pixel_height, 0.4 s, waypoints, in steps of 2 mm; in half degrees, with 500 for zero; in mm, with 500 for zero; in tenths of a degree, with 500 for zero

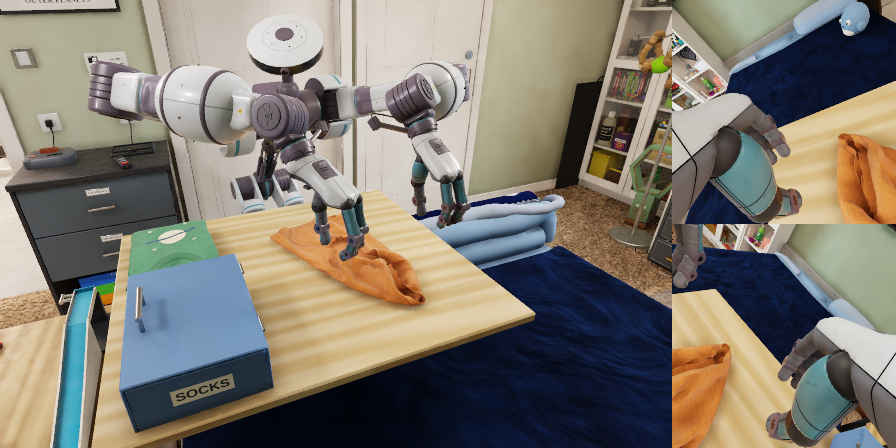R -7 391 679, 1 100 -1, 70 -1 -71, 45, tips 22 25 153, 30 91 154, 6 91 155. L 199 397 801, -1 100 0, -57 -1 82, 45, tips 21 -25 153, 30 -91 154, 6 -91 154. Base. Camera 1407, -1 46 89, 100 2 0

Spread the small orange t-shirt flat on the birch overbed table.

R336240508500500500501t500499500i500501500m500501500 L432212505500500500501t501500500i499500501m500499500 B518473518
